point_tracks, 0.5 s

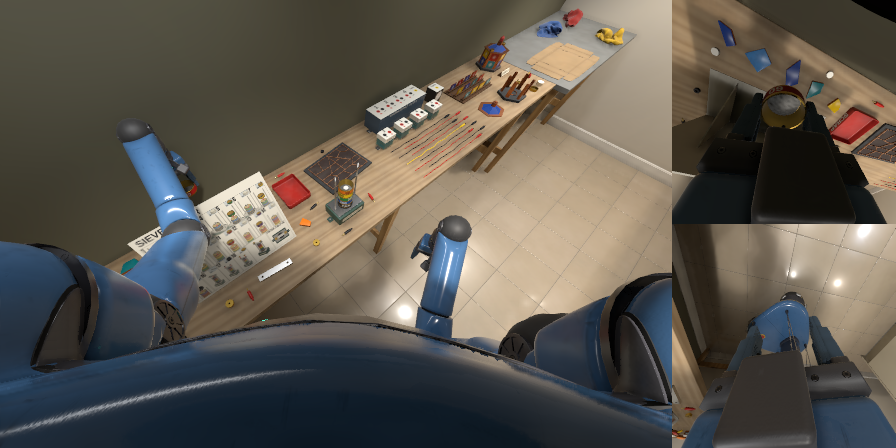R 309 123 779, 0 49 87, 88 41 -23, 69. L -520 -126 777, -1 49 87, 58 -71 40, 58. Base. Camera 840, 0 -48 -87
0: (437.5, 244.4, 0.674)
1: (411.5, 252.6, 0.789)
2: (436.3, 264.1, 0.769)
10: (161.9, 161.7, 0.672)
11: (194.4, 179.6, 0.792)
12: (175.3, 194.1, 0.761)
base: (0.000, 0.000, 0.000)

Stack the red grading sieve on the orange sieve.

0: (437.6, 244.5, 0.674)
1: (411.6, 252.7, 0.789)
2: (436.4, 264.1, 0.769)
10: (208.7, 141.8, 0.712)
11: (233.6, 164.0, 0.827)
12: (215.9, 172.3, 0.807)
